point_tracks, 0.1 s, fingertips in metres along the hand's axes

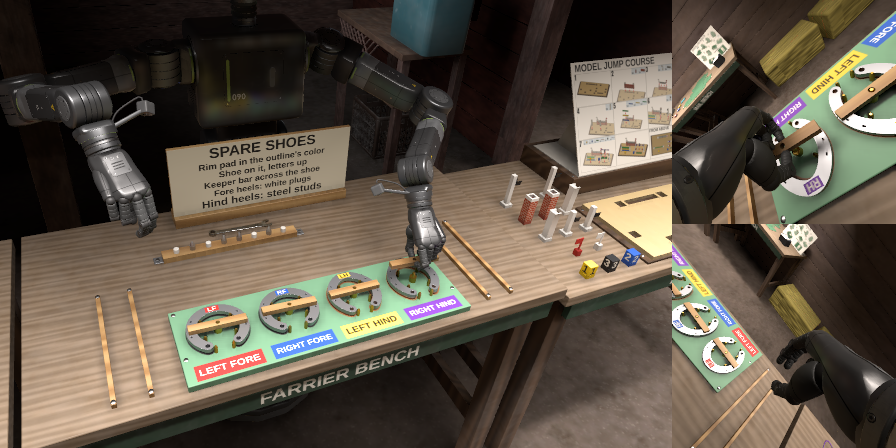R -356 -1 1008, -8 81 59, 70 46 -55, 26, tips 15 26 124, 24 67 125, 6 67 126, -9 40 66, -21 39 59. L 190 95 1343, -8 81 59, -32 -58 75, 6, tips 18 -31 107, 18 -61 109, 7 -43 69, -10 -41 61, -21 -40 55. Base. Camera 920, 7 -81 -59
0: (127.8, 164.4, 0.938)
1: (130.8, 216.4, 1.021)
2: (143.6, 228.2, 0.996)
3 thumb: (0.015, 0.026, 0.124)
4 index: (0.024, 0.067, 0.125)
5 middle: (0.006, 0.067, 0.126)
6 ring: (-0.009, 0.040, 0.066)
7 little: (-0.021, 0.039, 0.059)
10: (422.6, 222.5, 1.272)
11: (411.8, 259.4, 1.352)
12: (416.3, 266.2, 1.333)
13 thumb: (0.018, -0.031, 0.107)
14 index: (0.018, -0.061, 0.109)
15 middle: (0.007, -0.043, 0.069)
16 ring: (-0.010, -0.041, 0.061)
17 little: (-0.021, -0.040, 0.055)
base: (0.000, 0.000, 0.000)

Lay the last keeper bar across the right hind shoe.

0: (127.7, 164.5, 0.938)
1: (130.7, 216.4, 1.021)
2: (143.5, 228.2, 0.996)
10: (423.0, 228.8, 1.281)
11: (412.3, 265.6, 1.360)
12: (417.4, 271.8, 1.343)
13 thumb: (0.018, -0.031, 0.106)
14 index: (0.018, -0.057, 0.107)
15 middle: (0.007, -0.043, 0.070)
16 ring: (-0.010, -0.041, 0.062)
17 little: (-0.021, -0.040, 0.056)
